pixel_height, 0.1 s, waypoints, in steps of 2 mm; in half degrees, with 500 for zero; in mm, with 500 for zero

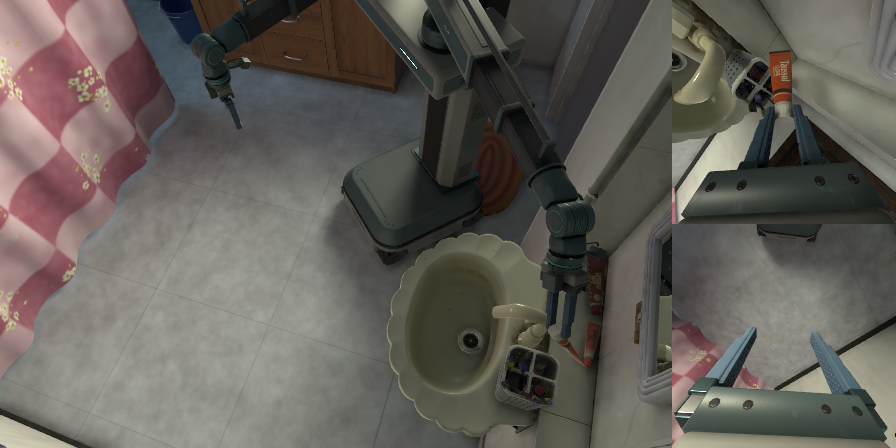R -394 1079 986, 0 100 0, 44 0 -90, 80. L 370 1024 308, 0 76 -65, 48 -56 -67, 26. Camera 2167, -7 87 49, 100 8 0

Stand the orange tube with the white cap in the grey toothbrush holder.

R232114544500500500500 L565339574500479537494
